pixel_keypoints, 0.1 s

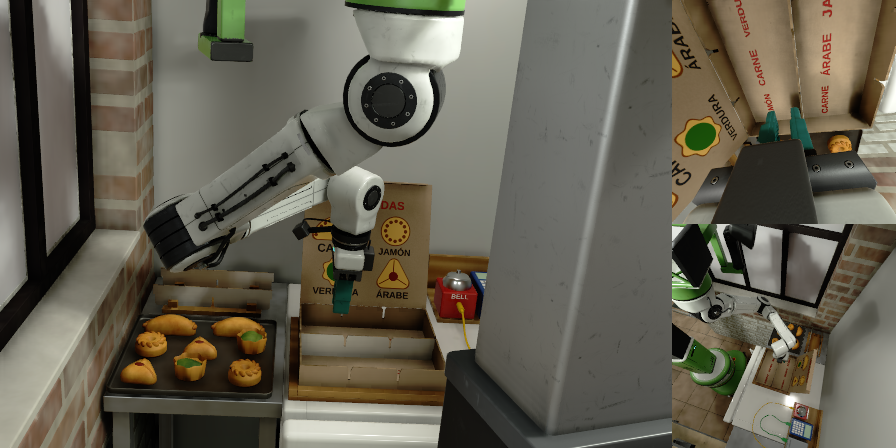R 9 144 1382, -12 90 42, 3 43 -90, 20. Base. Camera 696, 7 -94 -33

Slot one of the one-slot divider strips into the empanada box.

R482523502472595507472614509
